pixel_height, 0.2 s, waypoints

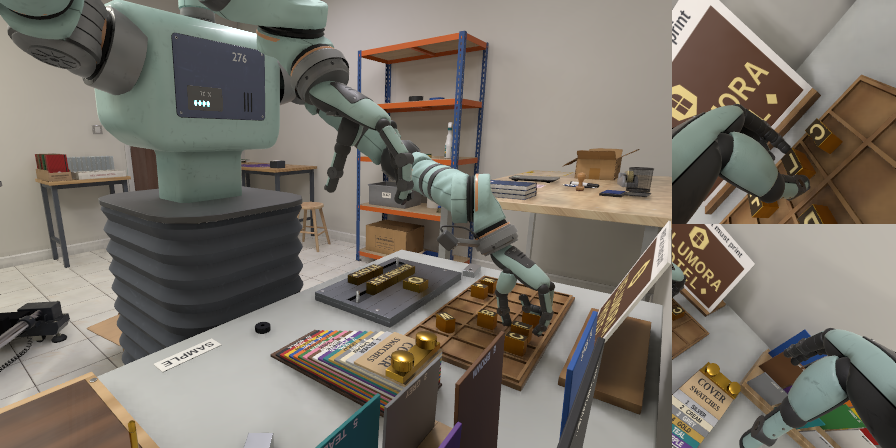R 32 53 414, 0 100 0, 76 0 -65, 81, tips 13 -10 103, 18 89 104, 3 90 105. L 275 270 517, 0 100 0, -73 0 68, 17, tips 12 -18 104, 12 -60 105, 5 -36 63. Base. Camera 303, 0 22 98, 100 0 0

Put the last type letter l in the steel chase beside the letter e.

R364187250500500500500 L521325029500500500501t500499500i500501500m500500500 B501500500
